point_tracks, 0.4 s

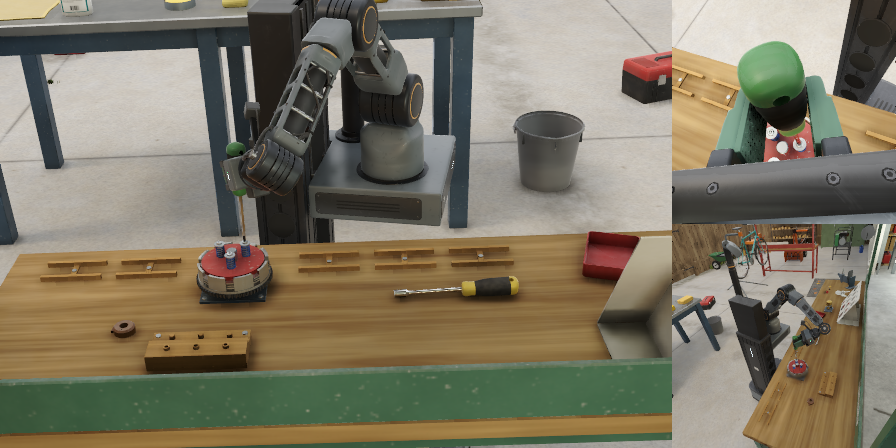R -175 -97 1606, -41 -4 91, 89 -27 38, 33. Base. Camera 1740, -4 -87 -49
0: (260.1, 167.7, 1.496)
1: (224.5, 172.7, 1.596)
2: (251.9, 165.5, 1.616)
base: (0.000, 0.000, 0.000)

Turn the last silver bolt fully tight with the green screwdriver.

0: (263.2, 157.9, 1.494)
1: (231.6, 162.8, 1.596)
2: (241.7, 159.6, 1.605)
